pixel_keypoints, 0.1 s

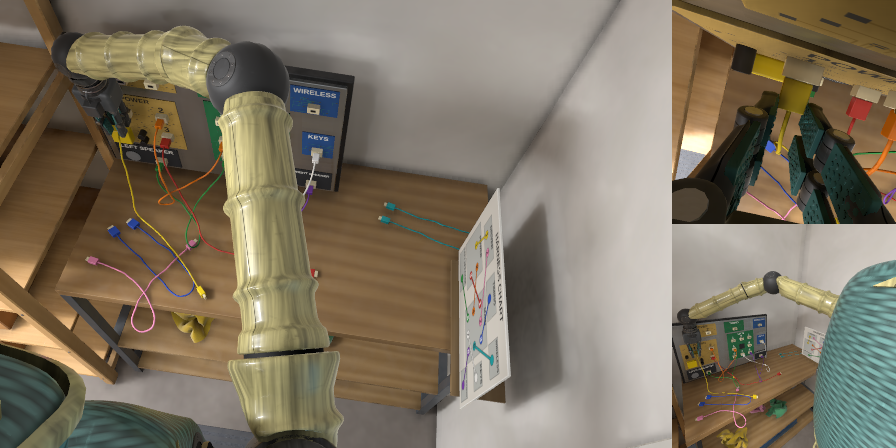R -519 -238 1186, -6 39 92, 99 15 1, 21. Camera 1954, 8 -52 -85

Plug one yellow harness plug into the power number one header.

R263302500271346500293352500
